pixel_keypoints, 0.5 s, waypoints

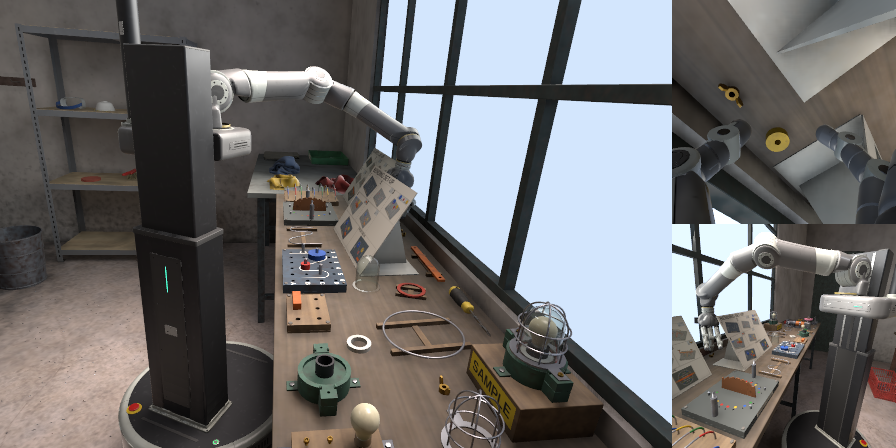R 224 -58 1572, -16 89 42, -86 -34 38, 68, tips 0 -47 176, 30 122 159, 0 45 178, -30 125 157. Base. Camera 531, 6 -95 -32

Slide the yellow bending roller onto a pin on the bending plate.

R563445485570493480548482493t500500500i500503497m500500500r500500500 B500500500
